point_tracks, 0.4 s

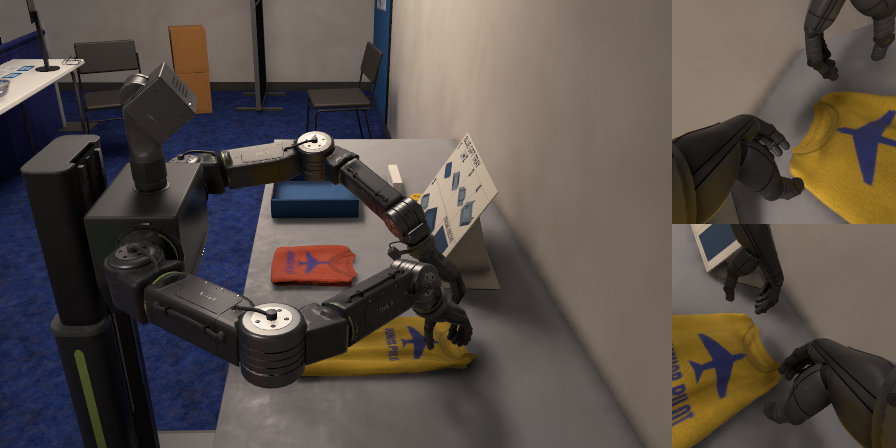R 206 227 1137, -2 89 46, 87 -22 45, 38, tips 13 14 104, 17 65 105, 4 64 105, -11 65 102, -23 67 92. L 227 168 1276, -1 89 46, -91 -20 37, 38, tips 13 -14 104, 18 -65 105, 3 -64 105, -10 -65 102, -23 -67 92. Base. Camera 808, 1 -89 -46
0: (447.1, 287.8, 1.082)
1: (428.8, 344.0, 1.124)
2: (452.3, 334.8, 1.150)
3: (0.013, 0.014, 0.104)
4: (0.017, 0.065, 0.105)
5: (0.004, 0.064, 0.105)
6: (-0.011, 0.065, 0.102)
7: (-0.023, 0.067, 0.092)
10: (443.7, 252.0, 1.221)
11: (425.8, 296.4, 1.287)
12: (451.7, 302.8, 1.265)
13: (0.013, -0.014, 0.104)
14: (0.018, -0.065, 0.105)
15: (0.003, -0.064, 0.105)
16: (-0.010, -0.065, 0.102)
17: (-0.023, -0.067, 0.092)
base: (0.000, 0.000, 0.000)

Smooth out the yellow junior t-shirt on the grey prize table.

0: (457.5, 306.4, 1.122)
1: (439.5, 359.6, 1.165)
2: (463.3, 351.0, 1.189)
3: (0.013, 0.013, 0.104)
4: (0.018, 0.065, 0.105)
5: (0.003, 0.065, 0.105)
7: (-0.024, 0.066, 0.092)
10: (444.9, 270.8, 1.238)
11: (427.1, 313.6, 1.303)
12: (452.7, 320.0, 1.283)
13: (0.012, -0.013, 0.104)
16: (-0.010, -0.064, 0.102)
